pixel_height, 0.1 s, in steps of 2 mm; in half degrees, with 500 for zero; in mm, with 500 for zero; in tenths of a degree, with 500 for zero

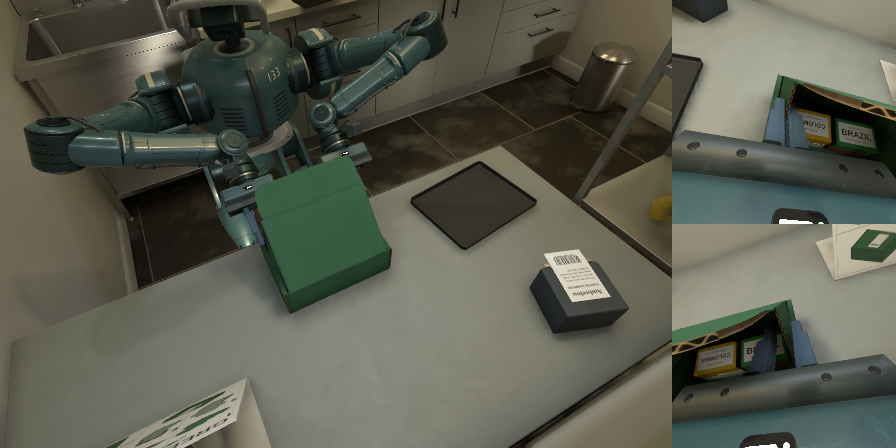R -170 606 485, 37 52 -77, -91 2 -42, 20. L 27 609 583, 39 51 -77, -89 -3 -46, 2. Base. Camera 1542, -4 76 65, 100 5 0

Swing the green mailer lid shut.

R260224479501478500500 L361200466500500500498 B500500500
